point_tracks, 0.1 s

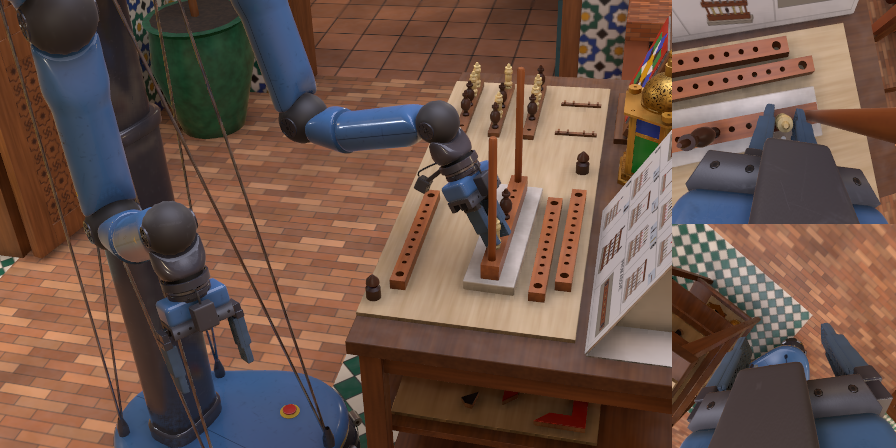R -178 210 1377, 24 92 32, -84 36 -41, 94. L 280 19 1649, 48 86 18, -63 48 -62, 26. Base. Camera 1890, -8 -83 -55
0: (189.4, 293.4, 1.338)
1: (247.3, 350.7, 1.400)
2: (177.6, 383.5, 1.353)
10: (464.1, 174.1, 1.627)
11: (488.4, 240.0, 1.634)
12: (502.0, 227.3, 1.663)
base: (0.000, 0.000, 0.000)

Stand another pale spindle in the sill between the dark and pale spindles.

10: (456.1, 167.3, 1.631)
11: (480.3, 233.2, 1.638)
12: (494.1, 220.5, 1.667)
